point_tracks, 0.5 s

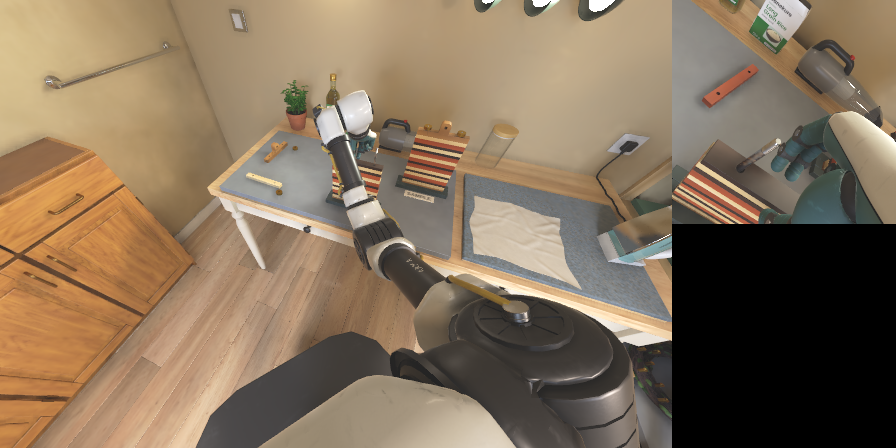R 59 -214 735, -4 64 76, 33 -71 62, 32, tips 15 23 124, 24 71 125, 6 71 125, -10 40 65, -21 39 58. Base. Head -29 49. Camera 666, 2 -63 -78
0: (357.1, 121.5, 0.644)
1: (350.7, 162.1, 0.719)
2: (355.1, 153.6, 0.751)
3: (0.015, 0.023, 0.124)
4: (0.024, 0.071, 0.125)
5: (0.006, 0.071, 0.125)
6: (-0.010, 0.040, 0.065)
7: (-0.021, 0.039, 0.058)
base: (0.000, 0.000, 0.000)
head: (-0.498, 0.850)

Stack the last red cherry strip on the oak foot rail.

0: (352.3, 117.7, 0.583)
1: (345.8, 162.6, 0.658)
2: (351.1, 152.9, 0.692)
3: (0.015, 0.021, 0.124)
5: (0.007, 0.072, 0.125)
6: (-0.010, 0.040, 0.066)
7: (-0.021, 0.039, 0.059)
